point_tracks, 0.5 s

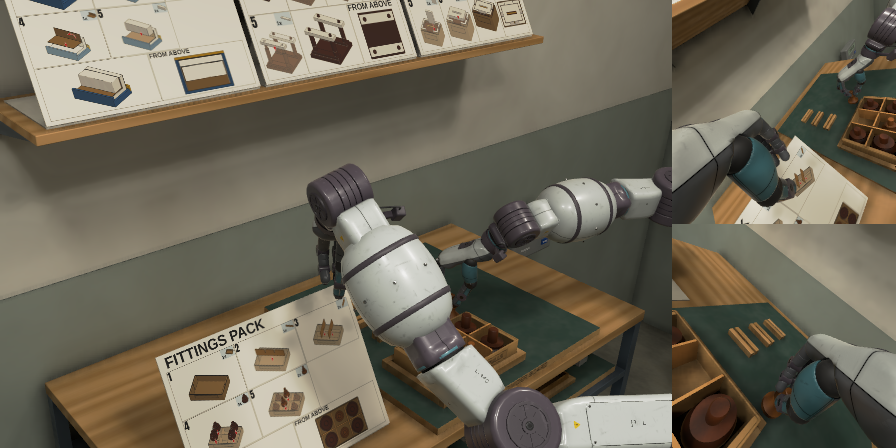R 278 176 1841, -6 89 45, -87 -26 41, 4, tips 22 46 152, 30 68 153, 5 72 154. L 0 105 1420, -2 90 42, 19 42 -89, 32, tips 22 -32 154, 30 -84 155, 6 -84 154. Base. Camera 1026, 3 -90 -43
0: (457.6, 252.5, 1.787)
1: (455.8, 298.0, 1.836)
2: (446.3, 294.9, 1.846)
3: (0.022, 0.046, 0.152)
4: (0.030, 0.068, 0.153)
5: (0.005, 0.072, 0.154)
10: (336.8, 221.1, 1.369)
11: (337.9, 287.0, 1.397)
12: (332.6, 273.2, 1.443)
13: (0.022, -0.032, 0.154)
14: (0.030, -0.084, 0.155)
15: (0.006, -0.084, 0.154)
base: (0.000, 0.000, 0.000)

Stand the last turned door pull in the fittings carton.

0: (458.5, 244.4, 1.773)
1: (455.8, 290.2, 1.823)
2: (447.9, 287.7, 1.831)
3: (0.022, 0.052, 0.151)
4: (0.029, 0.065, 0.153)
5: (0.006, 0.069, 0.153)
10: (336.8, 221.0, 1.369)
11: (337.9, 286.9, 1.397)
12: (332.6, 273.2, 1.443)
